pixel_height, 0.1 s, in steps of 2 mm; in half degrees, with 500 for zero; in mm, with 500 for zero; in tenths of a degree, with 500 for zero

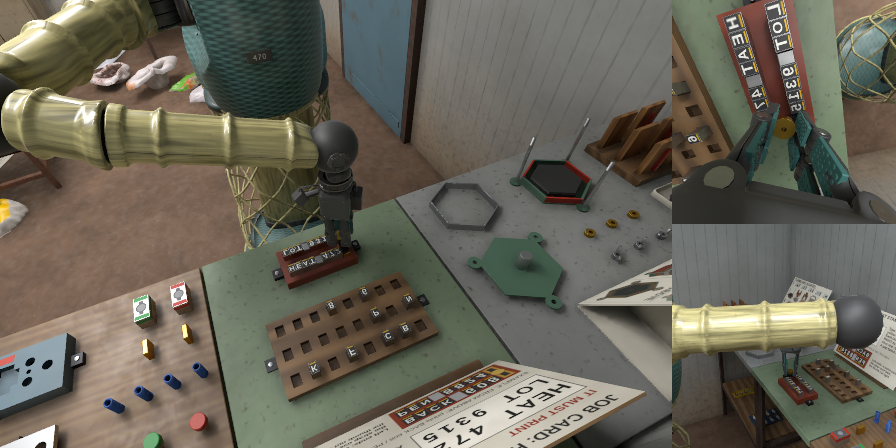R -30 610 492, 0 100 0, 15 0 99, 23. Base. Camera 1529, -5 76 65, 100 6 0

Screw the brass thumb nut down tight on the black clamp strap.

R339232460500551500488
